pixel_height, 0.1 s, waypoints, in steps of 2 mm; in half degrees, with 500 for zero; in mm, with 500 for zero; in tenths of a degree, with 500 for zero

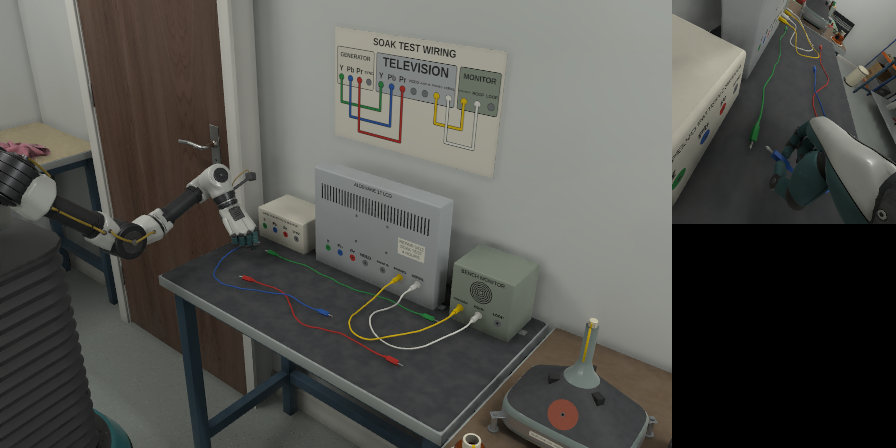R -251 892 1641, 6 99 15, 61 8 -79, 1, tips 22 34 106, 19 55 108, 6 46 62, -10 44 56, -22 42 50. Base. Camera 1703, 0 44 90, 100 0 0

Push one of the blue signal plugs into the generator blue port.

R253243407495483500499t500511494i502491495m500500499r500500500l500500500 B500500500
